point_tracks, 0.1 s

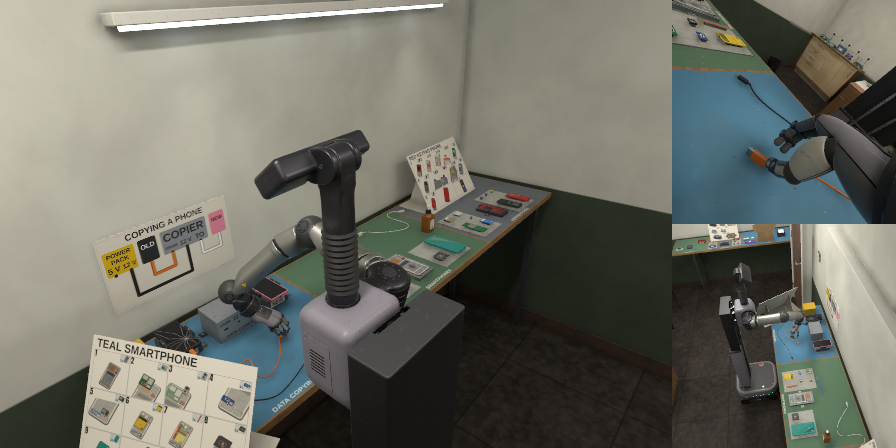R -174 320 1347, 16 72 67, 94 11 -33, 17, tips 13 26 103, 19 56 105, 5 56 104, -8 34 54. Base. Camera 917, -5 -90 -44
0: (267.2, 304.9, 1.267)
1: (272.2, 327.5, 1.354)
2: (283.0, 329.7, 1.341)
3: (0.013, 0.026, 0.103)
4: (0.019, 0.056, 0.105)
5: (0.005, 0.056, 0.104)
6: (-0.008, 0.034, 0.054)
base: (0.000, 0.000, 0.000)

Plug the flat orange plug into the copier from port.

0: (270.2, 309.8, 1.283)
1: (273.8, 331.6, 1.371)
2: (286.7, 334.3, 1.356)
3: (0.013, 0.021, 0.104)
4: (0.020, 0.058, 0.106)
5: (0.005, 0.058, 0.105)
6: (-0.008, 0.034, 0.056)
